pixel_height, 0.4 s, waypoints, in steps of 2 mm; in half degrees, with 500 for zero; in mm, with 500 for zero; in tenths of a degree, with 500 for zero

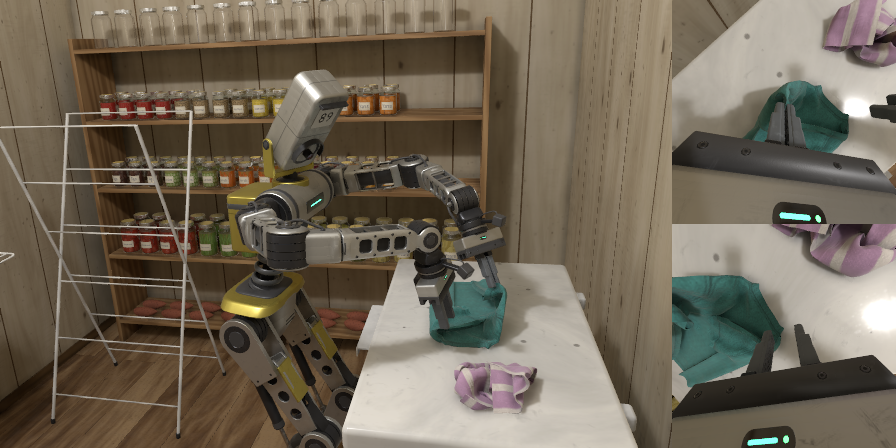R 221 595 1167, 26 96 8, -46 20 -87, 30. L 350 559 1274, 27 88 -40, -91 10 -41, 2. Base. Camera 1535, -1 30 95, 100 4 0

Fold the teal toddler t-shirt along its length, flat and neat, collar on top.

R446317470500500500500 L506278495485500496498 B500500500
